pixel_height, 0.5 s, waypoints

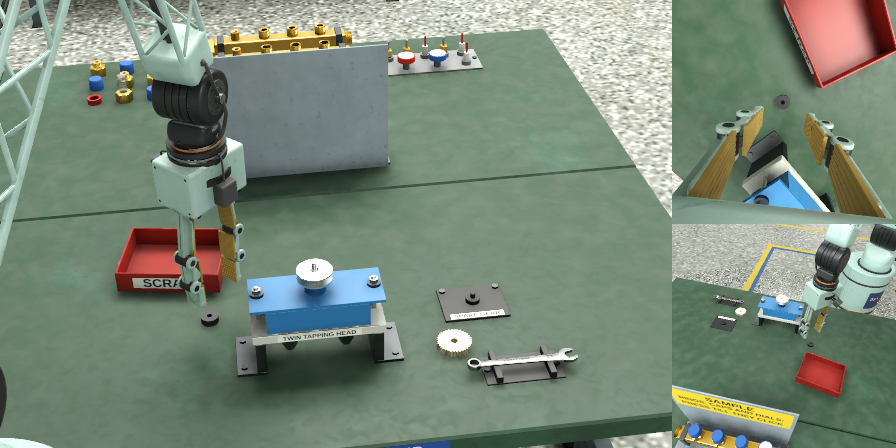R -229 1043 1372, 0 100 1, 62 -1 79, 68. Base. Camera 1137, -2 57 82, 100 3 0

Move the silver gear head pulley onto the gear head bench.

R283232217499570501499 B500500500
